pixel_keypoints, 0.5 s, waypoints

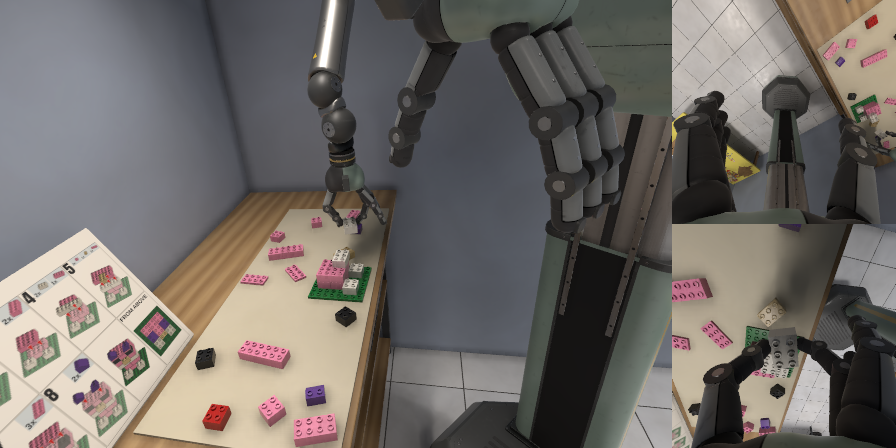R 32 -11 938, 11 87 47, 99 -12 -1, 26, tips 0 -23 145, 23 78 145, 0 21 147, -23 81 144. L 102 -42 275, 12 88 46, -60 -31 73, 126, tips 0 76 145, 23 -74 147, 0 -74 147, -23 -74 147. Base. Camera 555, -11 -88 -46

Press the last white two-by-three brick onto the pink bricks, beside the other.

R492462399492534409505535400t500508498i500500500m500486495r500500500 L651131499566388499748451499 B500500500
